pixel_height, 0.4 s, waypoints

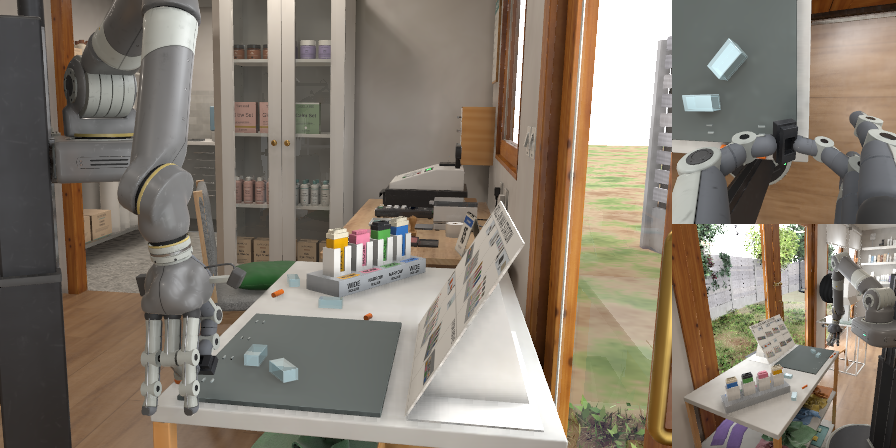R -203 385 954, 17 98 12, -24 16 -96, 18, tips 0 -21 156, 30 94 177, 0 20 160, -30 102 174. Base. Camera 438, 0 17 99, 100 -1 0

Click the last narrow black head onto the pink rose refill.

R229368037462442506485t500509496i500500500m500477485r500506496 B500500500
